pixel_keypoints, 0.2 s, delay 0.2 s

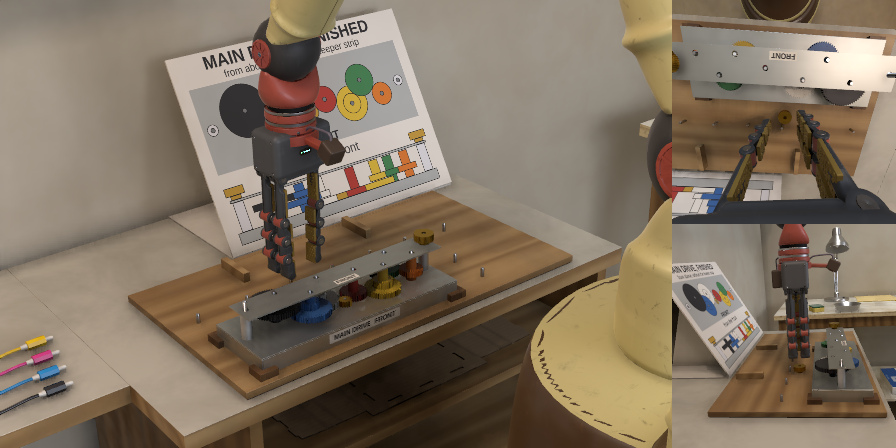R -50 38 1464, 3 90 43, -74 31 -60, 42. Camera 732, -3 -90 -43

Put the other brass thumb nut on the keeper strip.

R456442508
